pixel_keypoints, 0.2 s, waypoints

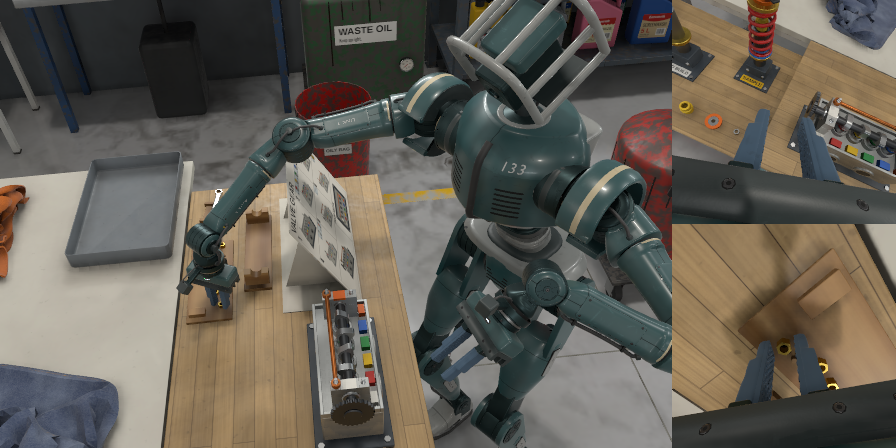R -279 187 1620, 6 73 69, -93 -21 30, 22. L 177 229 1095, -69 67 28, -33 -64 70, 29. Base. Camera 1257, -5 -73 -68

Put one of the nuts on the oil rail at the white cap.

R376566502392619502377613502 L663639500 B500500500
